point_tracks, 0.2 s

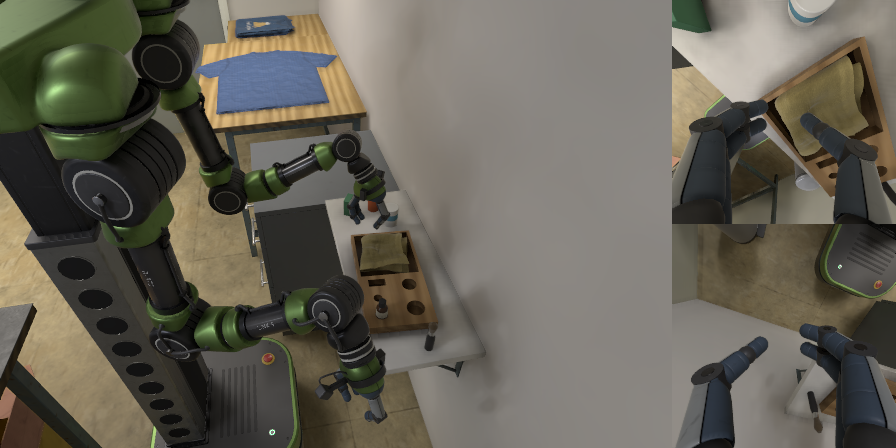R 45 332 799, 2 75 67, -58 -54 62, 35, tips 0 -27 145, 12 25 147, -12 25 147. L 91 -9 1222, 1 75 66, 84 35 -41, 36, tips 0 27 145, 12 -26 146, -12 -27 147. Base. Camera 904, -2 -74 -67
0: (360.8, 368.2, 0.719)
1: (368.7, 413.8, 0.782)
2: (350.6, 390.4, 0.816)
3: (0.000, -0.027, 0.145)
4: (0.012, 0.025, 0.147)
5: (-0.012, 0.025, 0.147)
10: (368.9, 185.8, 1.142)
11: (375.8, 223.3, 1.210)
12: (358.5, 216.5, 1.233)
13: (0.000, 0.027, 0.145)
14: (0.012, -0.026, 0.146)
15: (-0.012, -0.027, 0.147)
base: (0.000, 0.000, 0.000)

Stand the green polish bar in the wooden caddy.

0: (360.9, 368.3, 0.719)
1: (368.8, 414.0, 0.782)
2: (350.7, 390.5, 0.816)
4: (0.012, 0.025, 0.146)
5: (-0.012, 0.026, 0.147)
10: (359.9, 171.3, 1.193)
11: (367.8, 207.3, 1.264)
12: (350.5, 202.0, 1.284)
14: (0.012, -0.027, 0.146)
15: (-0.012, -0.026, 0.147)
